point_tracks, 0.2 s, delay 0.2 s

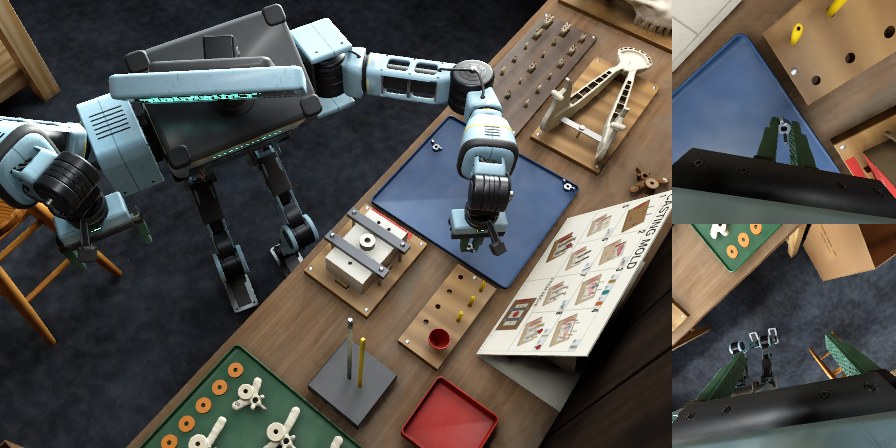R -398 46 1057, 1 52 85, -89 39 -23, 110. L 299 48 1322, 1 52 85, -100 6 -2, 16. Base. Camera 1201, -1 -52 -85
0: (88.2, 212.9, 0.955)
1: (147.9, 234.2, 1.072)
2: (77.2, 263.5, 1.043)
10: (478.6, 216.3, 1.220)
11: (460.3, 245.1, 1.322)
12: (476.2, 244.1, 1.322)
base: (0.000, 0.000, 0.000)

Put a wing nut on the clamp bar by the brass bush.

0: (88.1, 213.1, 0.955)
1: (147.8, 234.4, 1.072)
2: (77.1, 263.7, 1.043)
10: (448.6, 208.9, 1.170)
11: (435.8, 238.6, 1.273)
12: (445.1, 238.3, 1.273)
